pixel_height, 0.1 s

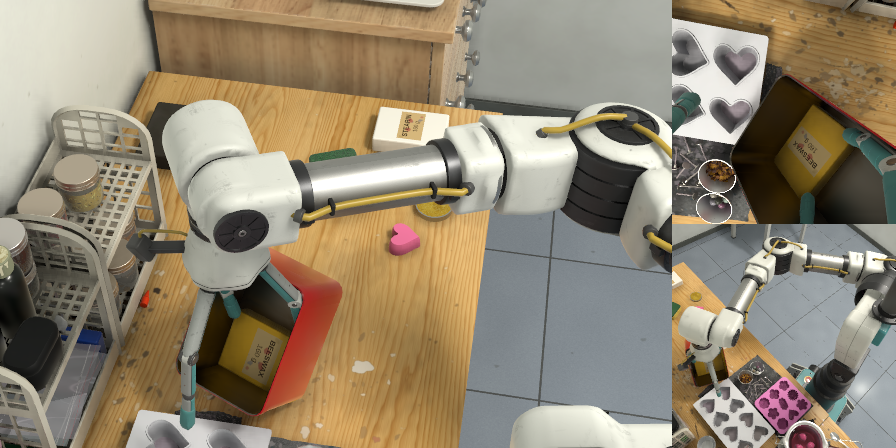R -109 976 719, 2 100 -1, 50 0 87, 142, tips 0 -97 199, 43 52 208, -41 54 208. Camera 1081, 0 73 68, 100 0 0

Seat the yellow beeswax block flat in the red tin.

R241354101501501500533t500500500i581491471m420491473
